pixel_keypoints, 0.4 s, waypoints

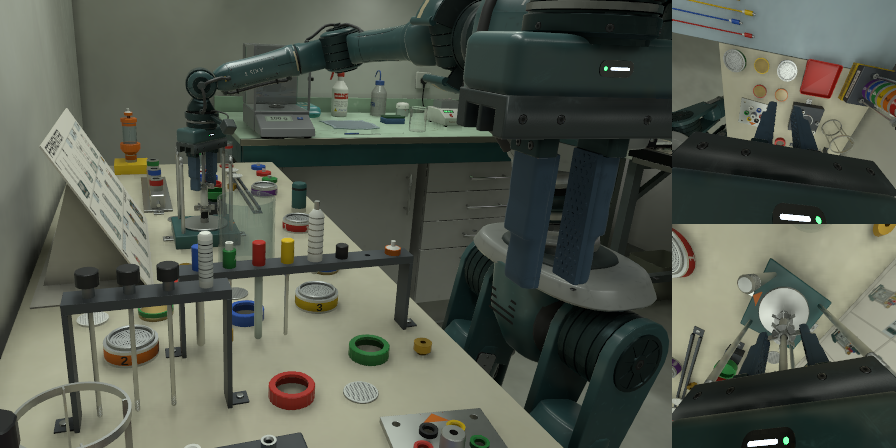R -286 -90 1238, -5 95 32, -44 27 -86, 43. L 120 21 324, -5 95 31, -96 4 -28, 22. Base. Camera 449, 5 -95 -32

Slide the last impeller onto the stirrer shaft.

R366368505376445501360453508 L743222503674556503737549503 B500500500
